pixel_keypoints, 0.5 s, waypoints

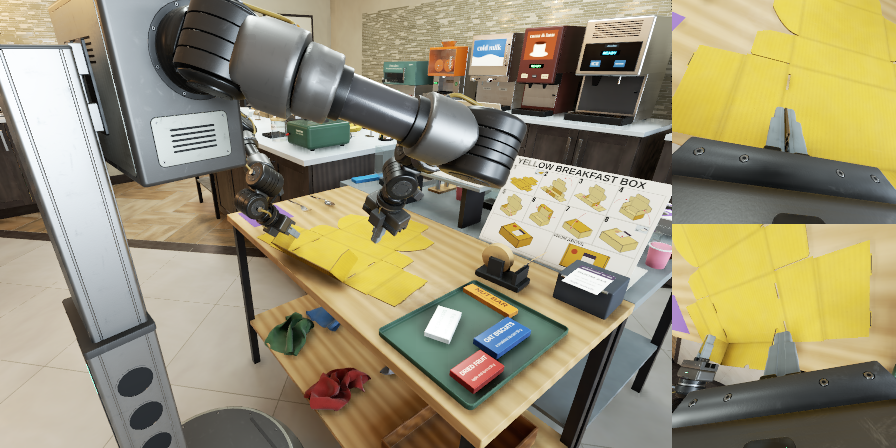R 106 36 966, -17 67 73, 67 62 -41, 0. L -133 32 1189, 50 43 75, 72 27 -64, 2. Base. Camera 1349, -2 -91 -41

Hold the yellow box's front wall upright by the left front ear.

R565473523547515521553522522 L440485510461516510459514504 B500500500
